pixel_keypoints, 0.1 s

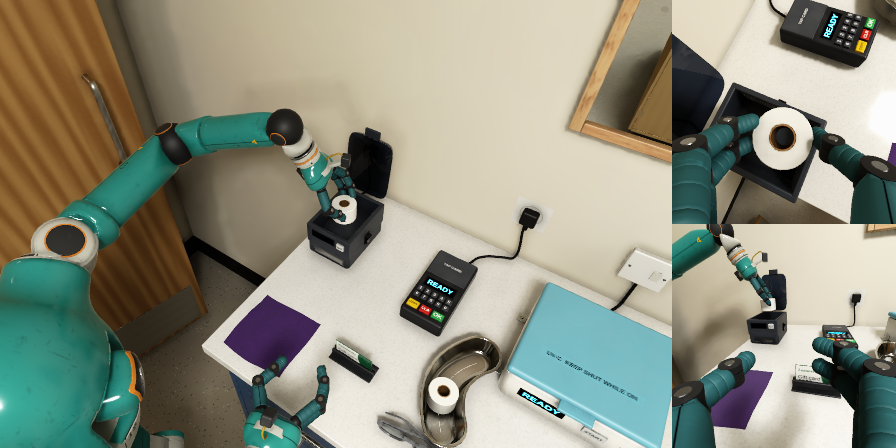R -61 251 808, 35 -66 67, 94 25 -24, 55, tips 0 -37 145, 12 35 147, -12 35 147. L 18 -43 1057, 50 61 61, -23 77 -59, 47, tips 0 32 145, 12 -31 146, -12 -32 146. Camera 1818, 0 -68 -73

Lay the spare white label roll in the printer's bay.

R433817500443705501485728499t500500500i500499500m500499500 L477408519502475522507450513t500488497i500510498m500511498
